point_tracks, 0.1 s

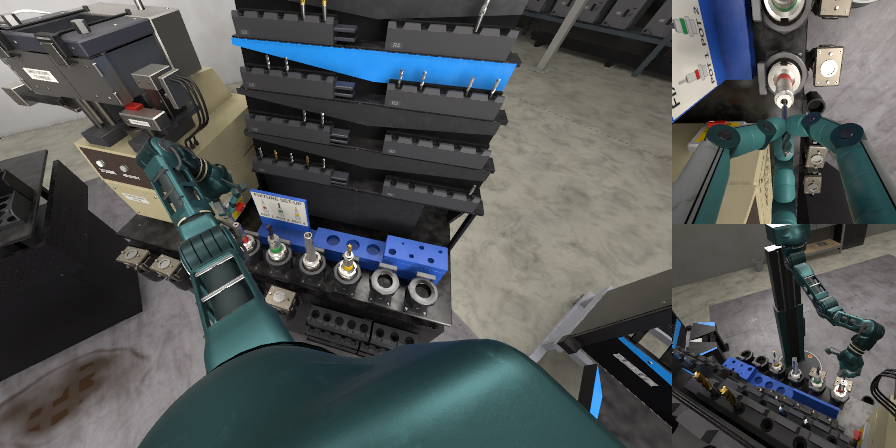R -328 -40 720, 0 61 79, -72 55 -43, 2, tips 0 -7 152, 9 5 151, -9 5 152. Base. Head -35 52. Camera 835, 0 -61 -79
0: (211.1, 180.0, 0.625)
1: (230.6, 207.9, 0.725)
2: (224.0, 211.6, 0.716)
3: (0.000, -0.007, 0.152)
4: (0.009, 0.005, 0.151)
5: (-0.009, 0.005, 0.152)
base: (0.000, 0.000, 0.000)
head: (-0.612, 0.910)

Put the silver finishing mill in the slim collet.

0: (211.9, 180.8, 0.628)
1: (231.0, 208.7, 0.727)
2: (225.0, 212.1, 0.718)
3: (0.000, 0.003, 0.146)
4: (-0.006, -0.003, 0.142)
5: (0.007, -0.004, 0.141)
head: (-0.609, 0.910)
